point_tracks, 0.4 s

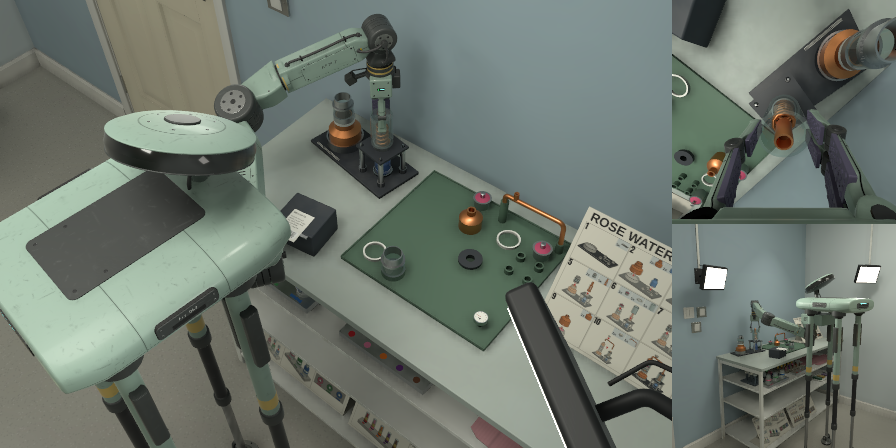R 114 -267 1893, 7 66 74, 0 -75 67, 56. Base. Camera 1442, -7 -66 -75
0: (379.5, 77.7, 1.804)
1: (381.3, 126.4, 1.868)
2: (380.0, 106.5, 1.919)
base: (0.000, 0.000, 0.000)

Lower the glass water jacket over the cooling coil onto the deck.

0: (379.6, 80.6, 1.810)
1: (381.3, 127.9, 1.877)
2: (380.2, 110.3, 1.922)
